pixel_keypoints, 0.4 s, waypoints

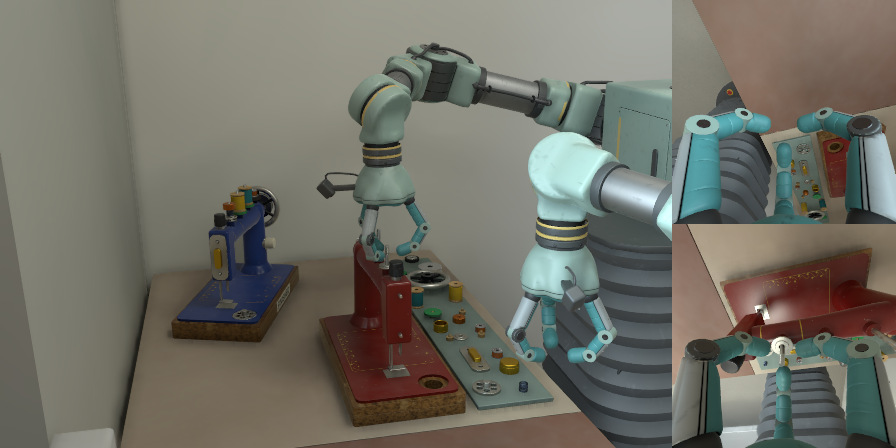R 81 51 1176, 6 96 27, 51 -26 82, 31, tips 0 -25 133, 20 11 132, -20 11 132. L 274 166 930, 3 96 29, -91 14 -38, 33, tips 0 24 133, 21 -12 132, -21 -12 132. Base. Camera 600, -3 -96 -29

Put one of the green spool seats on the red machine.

R565364517553480518580468516t500495500i507503500m494503500 L722561500698702499734687501t500500500i500500500m500500500 B500500500
